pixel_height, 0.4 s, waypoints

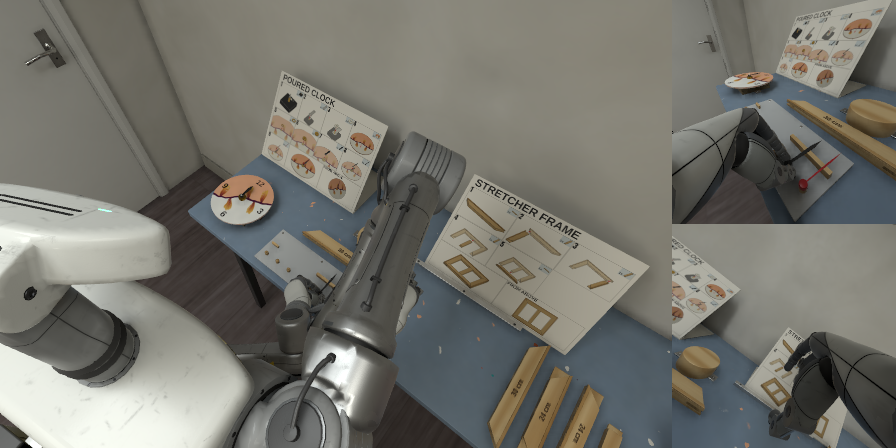R 146 813 366, 32 85 41, 50 -53 69, 41, tips 12 11 130, 16 90 132, 6 47 80, -11 44 72. L -55 980 445, 43 85 30, 55 2 -84, 1, tips 16 -37 135, 17 -61 136, 7 -47 79, -11 -43 71. Base. Camera 1004, 0 82 57, 100 1 0

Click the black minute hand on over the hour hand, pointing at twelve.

R401293192500500500499t500500500i500499501m500500500r500500500 L317292024500500500499t500491498i501508498m500500494r500500495 B500500500
